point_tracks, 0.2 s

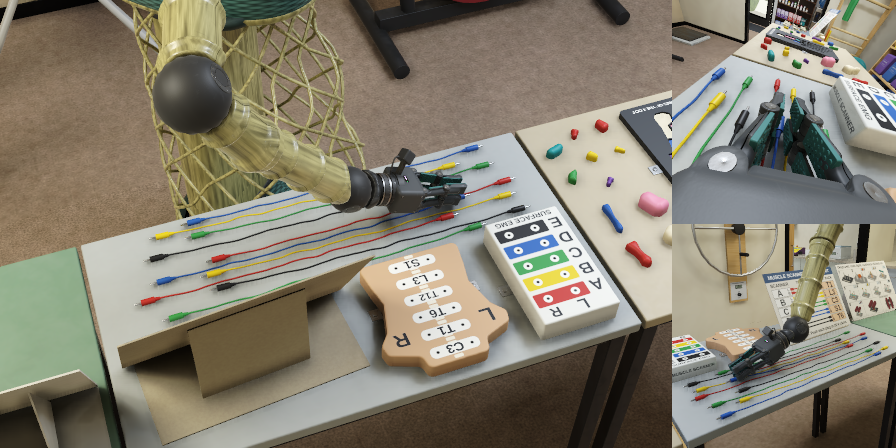R 230 -67 1965, 90 -1 45, 32 70 -64, 11. Camera 1464, -2 -67 -74
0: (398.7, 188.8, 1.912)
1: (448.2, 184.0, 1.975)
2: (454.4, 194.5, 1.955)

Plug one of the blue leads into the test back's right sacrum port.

0: (399.1, 177.5, 1.887)
1: (449.1, 178.6, 1.950)
2: (453.0, 185.5, 1.938)
